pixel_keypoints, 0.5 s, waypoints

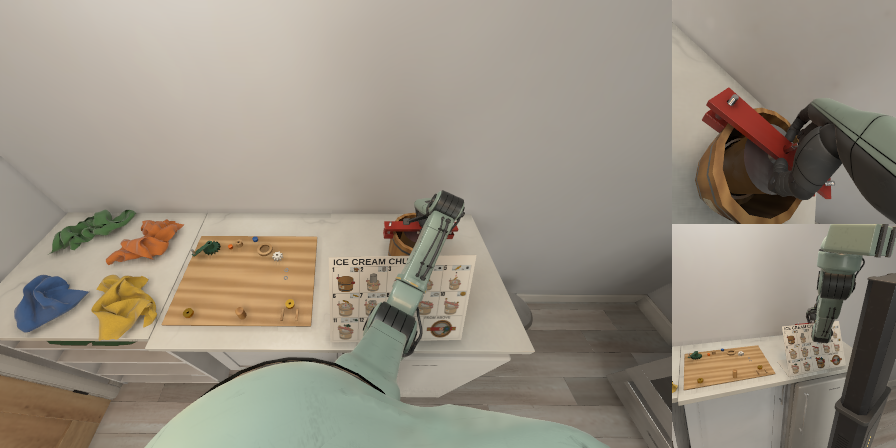R 307 13 921, 17 65 74, 1 -76 65, 19, tips 23 30 129, 23 81 130, 8 54 75, -13 51 68. Base. Head -25 49. Camera 872, 0 -66 -75

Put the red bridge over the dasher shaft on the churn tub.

R587468496586511493583496500t500499500i500501500m500500500r500499500 B500500500 E500500
